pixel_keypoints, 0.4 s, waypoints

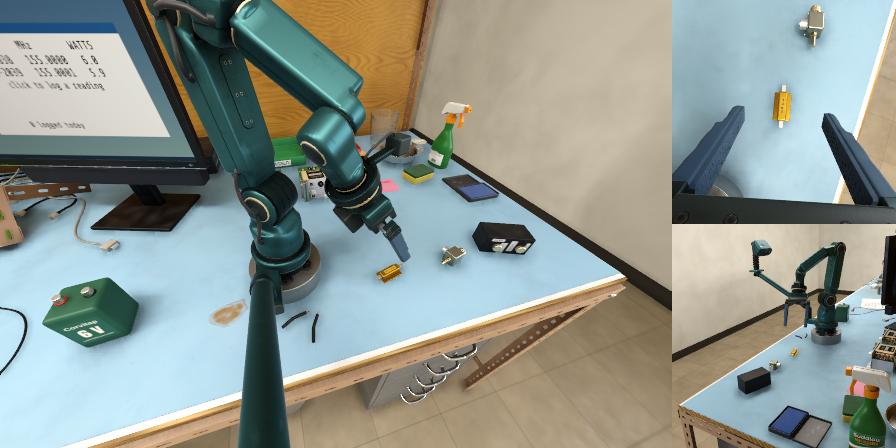R 90 26 402, 43 48 76, 51 57 -64, 80. Camera 414, 0 -75 -66

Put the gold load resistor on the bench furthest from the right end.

done
